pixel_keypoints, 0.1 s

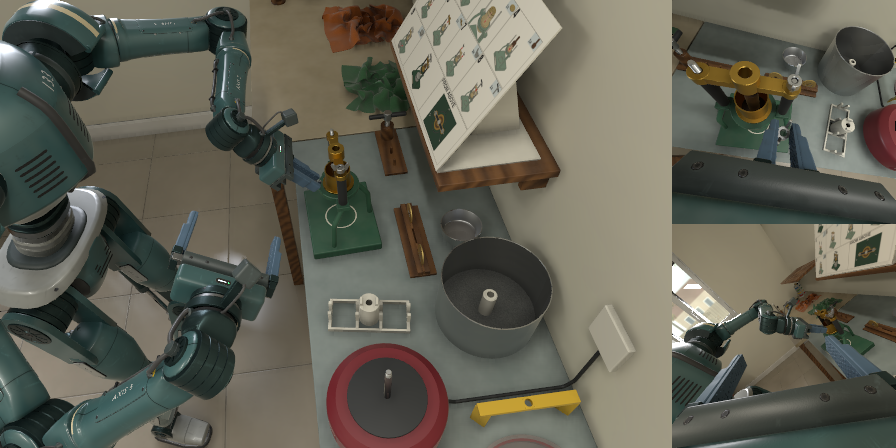R -144 15 712, 4 -68 73, 92 30 24, 110. L -47 -87 1020, 70 39 60, 9 78 -62, 16. Base. Camera 965, -6 -61 -79

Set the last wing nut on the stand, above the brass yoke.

L425351508472402509471392500 B500500500
